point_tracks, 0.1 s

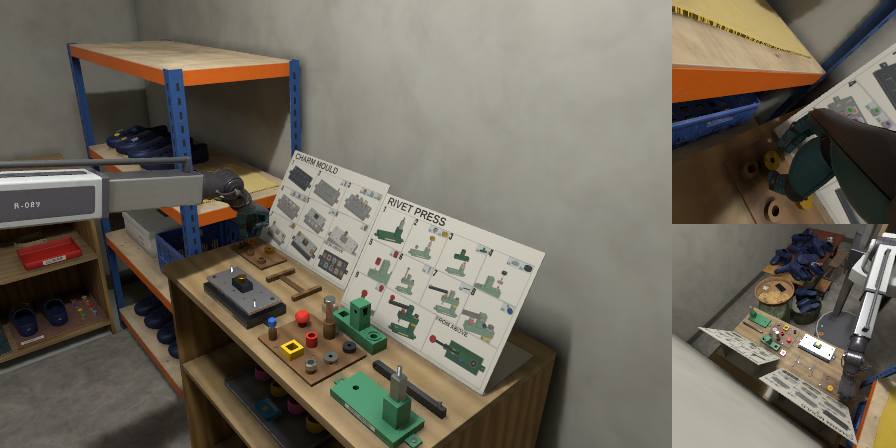R -257 33 1545, -1 92 40, 43 -36 83, 35, tips 15 23 122, 23 73 123, 6 73 122, -8 31 78, -18 32 71. Base. Camera 704, 1 -91 -40
0: (247.9, 196.9, 1.497)
1: (245.1, 237.4, 1.523)
2: (255.5, 230.5, 1.568)
3: (0.015, 0.023, 0.122)
4: (0.023, 0.073, 0.123)
5: (0.006, 0.073, 0.122)
6: (-0.008, 0.031, 0.078)
7: (-0.018, 0.032, 0.071)
base: (0.000, 0.000, 0.000)

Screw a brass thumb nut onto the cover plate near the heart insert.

0: (247.2, 201.9, 1.503)
1: (244.0, 242.5, 1.527)
2: (255.2, 234.9, 1.576)
3: (0.015, 0.020, 0.122)
4: (0.023, 0.075, 0.123)
5: (0.006, 0.076, 0.122)
6: (-0.008, 0.031, 0.077)
